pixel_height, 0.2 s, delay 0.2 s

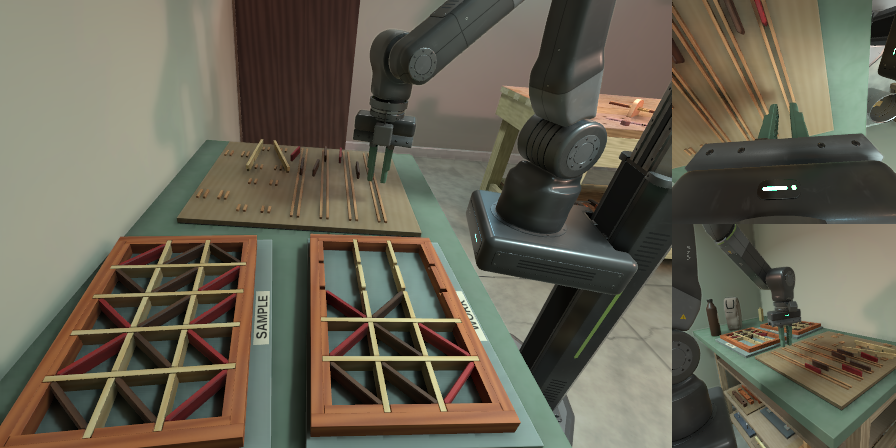R 109 294 669, 0 100 -1, 98 0 -20, 16. Camera 368, 4 53 85, 100 -8 0

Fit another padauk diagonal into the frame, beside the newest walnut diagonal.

R374158071501483500500
